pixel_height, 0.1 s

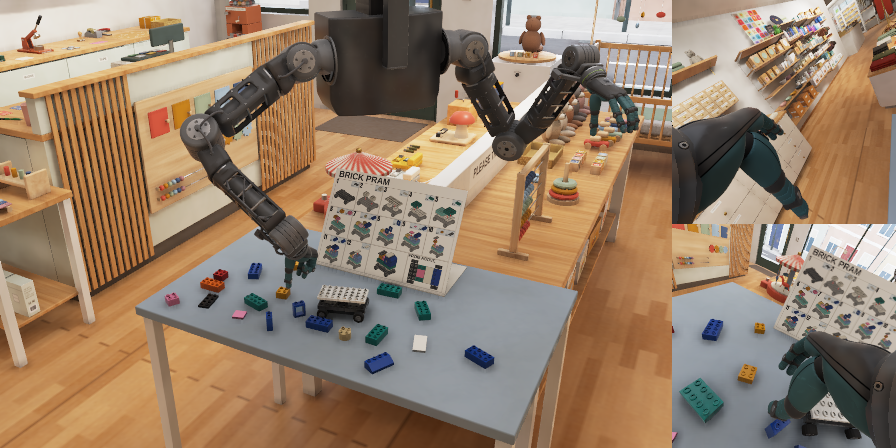R -126 866 1518, -18 98 11, 48 -1 88, 50, tips 15 14 124, 24 79 126, 6 78 125, -10 40 66. L 675 492 1581, 10 94 -33, -30 34 89, 96, tips 15 12 123, 21 -106 124, 4 -106 125, -13 -107 122. Base. Camera 959, -1 42 91, 100 2 0

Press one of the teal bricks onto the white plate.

R276278085496512493495t500503500i500498500m500499500r500500499 L608129467500500500500 B500500500
